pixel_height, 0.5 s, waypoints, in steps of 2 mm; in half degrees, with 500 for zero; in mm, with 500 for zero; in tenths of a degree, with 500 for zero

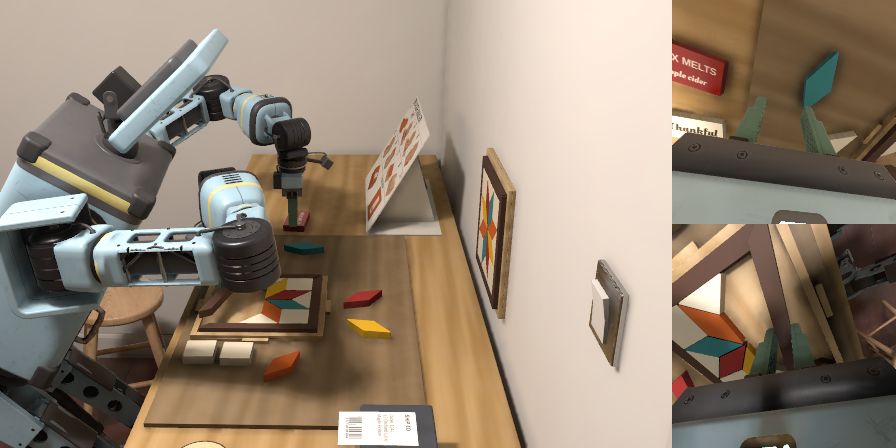R -227 709 1381, 1 100 0, -95 1 30, 18. L -109 700 1707, -1 100 0, 3 0 -100, 45. Base. Camera 1600, 0 39 92, 100 1 0

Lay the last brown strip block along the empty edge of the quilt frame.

R210284441500468501492 L292216451
